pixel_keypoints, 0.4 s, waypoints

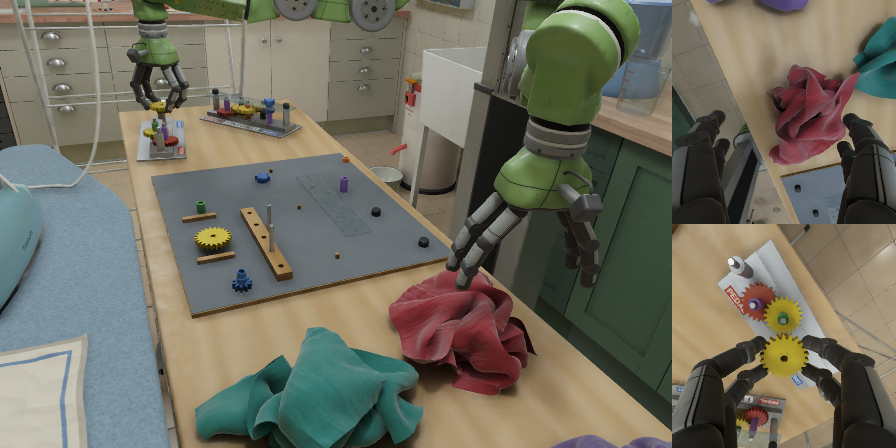R -405 -281 1190, -5 87 49, -96 -17 21, 39, tips 19 -27 146, 18 28 146, -18 28 146, -18 -27 146. L 216 53 597, -4 87 49, -99 1 -10, 126, tips 18 74 147, 18 -74 147, -18 -74 147, -18 74 147. Base. Camera 454, 4 -87 -49

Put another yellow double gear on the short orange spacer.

R320244502335324503318321500t500513496i500480494m500480494r500519494 L707426500 B500500500
